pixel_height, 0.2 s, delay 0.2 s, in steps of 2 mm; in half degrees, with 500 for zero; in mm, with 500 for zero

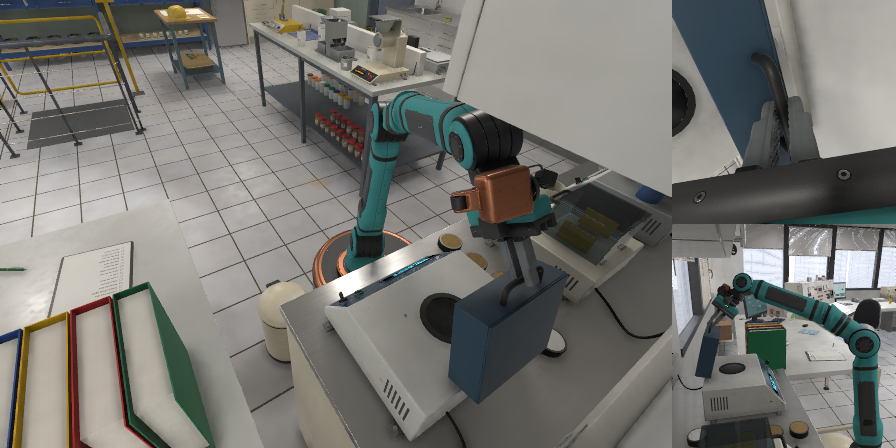R 307 385 319, 35 74 -57, 39 -67 -64, 10. Camera 1657, 2 67 74, 100 -4 0

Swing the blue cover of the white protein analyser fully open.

R554300635500499500490
